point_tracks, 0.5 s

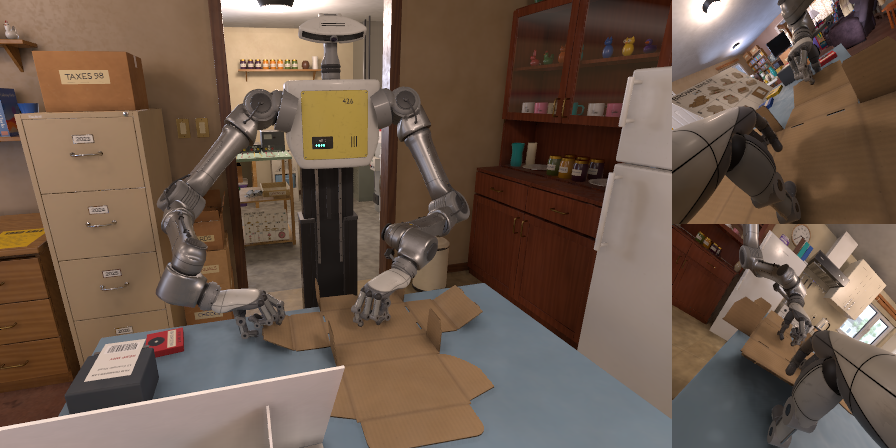R -162 252 933, 44 84 32, 89 -45 -5, 29, tips 15 20 122, 17 82 123, 7 47 80, -11 44 71. L 81 244 951, -20 97 11, 73 7 68, 29, tips 15 -20 122, 17 -82 123, 6 -47 81, -11 -43 72. Base. Camera 542, -2 -95 -31
0: (241.2, 288.7, 0.895)
1: (258.0, 332.6, 0.934)
2: (276.1, 323.8, 0.932)
3: (0.015, 0.020, 0.122)
4: (0.017, 0.082, 0.123)
5: (0.007, 0.047, 0.080)
6: (-0.011, 0.044, 0.071)
10: (378.7, 276.0, 0.937)
11: (374.7, 322.2, 0.968)
12: (361.2, 324.2, 0.935)
13: (0.015, -0.020, 0.122)
14: (0.017, -0.082, 0.123)
15: (0.006, -0.047, 0.081)
16: (-0.011, -0.043, 0.072)
base: (0.000, 0.000, 0.000)

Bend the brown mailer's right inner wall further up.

0: (255.5, 279.4, 0.893)
1: (271.4, 324.0, 0.933)
2: (289.8, 315.1, 0.930)
3: (0.015, 0.019, 0.122)
5: (0.006, 0.047, 0.080)
6: (-0.011, 0.043, 0.071)
10: (379.3, 281.1, 0.943)
11: (375.9, 326.8, 0.976)
12: (359.8, 328.9, 0.936)
13: (0.013, -0.010, 0.126)
14: (0.016, -0.082, 0.123)
15: (0.007, -0.047, 0.080)
16: (-0.011, -0.043, 0.071)
